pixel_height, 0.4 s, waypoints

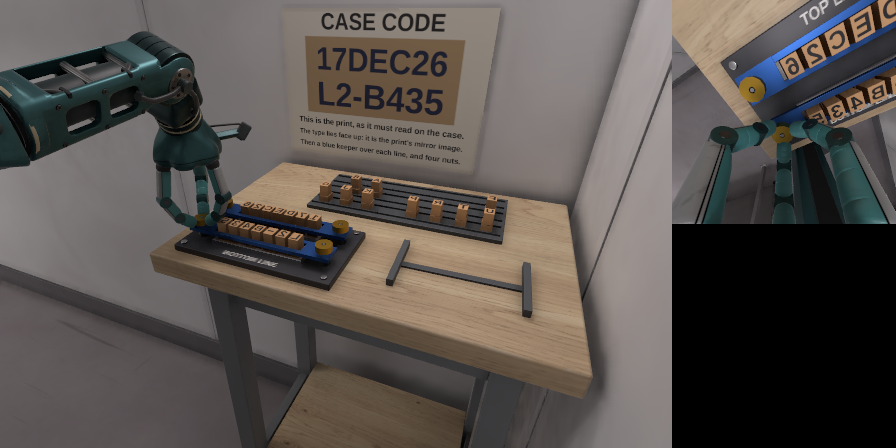R -219 305 565, 0 100 0, 14 0 -99, 19, tips 0 -19 152, 14 8 151, -15 8 152. Base. Camera 354, -1 50 87, 100 1 0

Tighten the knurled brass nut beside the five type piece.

R201213050500540499485t500515493i485490491m516489491 B500500500
